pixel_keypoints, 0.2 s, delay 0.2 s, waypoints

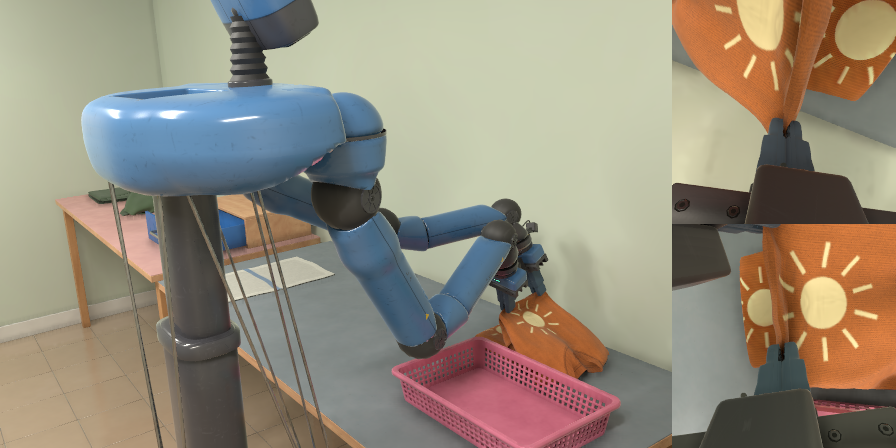R 412 194 1610, 24 75 62, 67 33 -66, 4. L 510 164 1692, 45 85 29, -59 3 81, 4. Base. Camera 759, -6 -97 -25

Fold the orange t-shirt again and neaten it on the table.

R658574516656623515667630513 L674544513687602515697604511 B500500500
